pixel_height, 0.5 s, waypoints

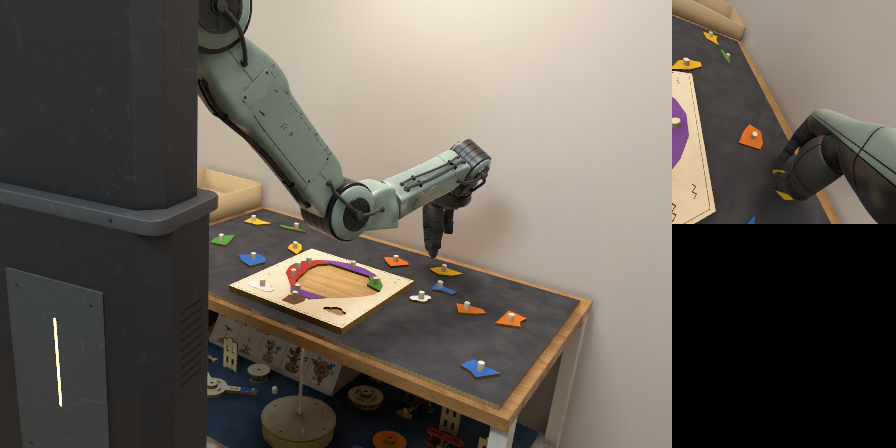R 256 502 1372, 0 100 0, -7 0 100, 8, tips 20 37 149, 21 76 150, 8 52 90, -13 48 79. Base. Camera 579, 2 32 95, 100 -8 0

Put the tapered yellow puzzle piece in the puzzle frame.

R445250065500480500499t500500500i500500500m500500500r500500500 B500500500
